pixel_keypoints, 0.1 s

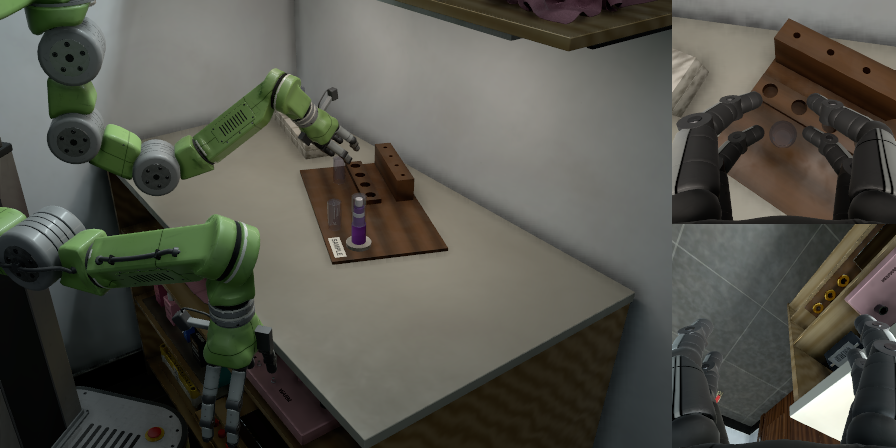R -136 250 988, 1 86 51, 28 -49 83, 126, tips 18 -74 147, 18 74 147, -18 74 147, -18 -74 147. L 15 -175 1608, 52 40 76, 66 38 -65, 40, tips 18 28 146, 18 -28 147, -18 -28 146, -18 28 147. Base. Camera 1556, -1 -86 -51

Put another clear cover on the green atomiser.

R398659500 L478354503t500500500i500500500m500500500r500500500 B500500500
